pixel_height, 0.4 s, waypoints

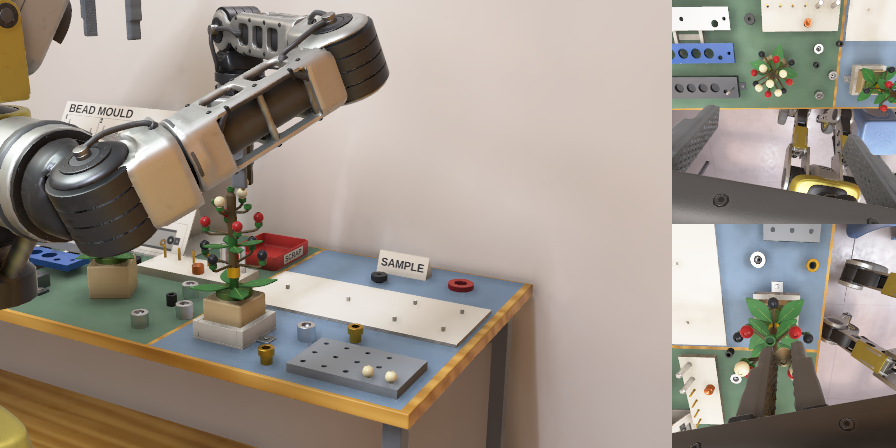R -133 279 1205, 0 100 0, -23 0 -97, 14. L -358 85 1405, 0 100 0, 74 0 -67, 110. Base. Camera 527, 0 28 96, 100 0 0

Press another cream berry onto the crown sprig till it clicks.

R214173244500500500493 B500500500
